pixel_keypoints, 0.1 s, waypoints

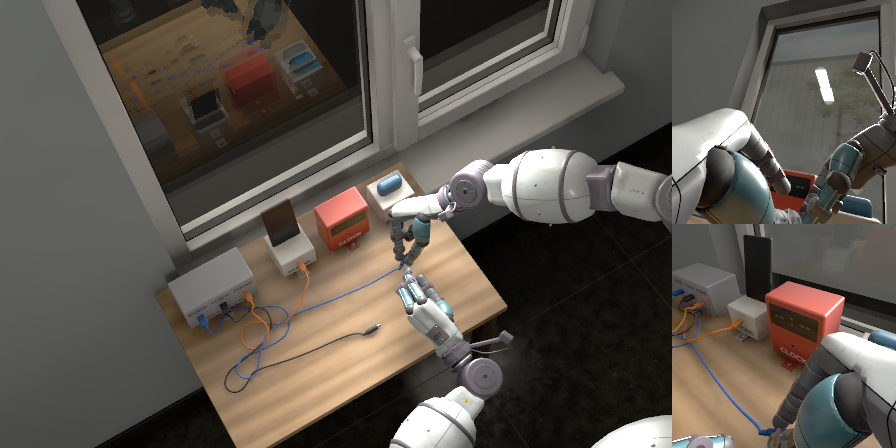R 146 65 2102, -15 85 51, -78 -42 46, 0, tips 21 41 154, 25 64 155, 9 55 83. L 169 116 2047, -24 -68 69, 73 34 60, 8, tips 22 -38 153, 24 -78 155, 9 -54 93. Base. Camera 1946, -7 -46 -88

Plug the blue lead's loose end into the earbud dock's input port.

R567467499573544494563539497t503510497i500500499m500500500 L597643500583584501573576499t500500500i500500500m500500500 B500500500
